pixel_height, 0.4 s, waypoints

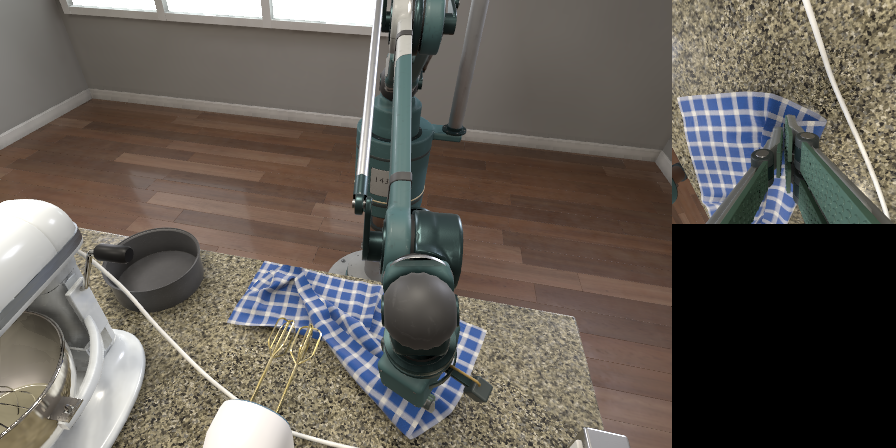R 143 655 355, 16 97 21, -59 26 -76, 2. Camera 723, 0 63 77, 100 0 0

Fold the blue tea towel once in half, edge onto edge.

R424380078495499504498
